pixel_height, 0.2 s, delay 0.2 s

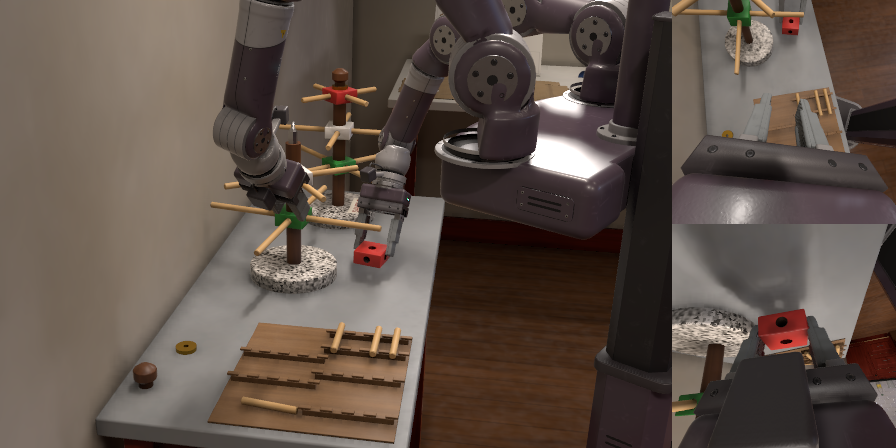R 87 707 1605, -20 87 -46, 92 0 -39, 57. L -66 492 1272, 25 73 64, 88 9 -46, 34. Base. Camera 763, 0 38 93, 100 -1 0

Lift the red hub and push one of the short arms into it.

R393227081500570500490 L290206272 B500500500
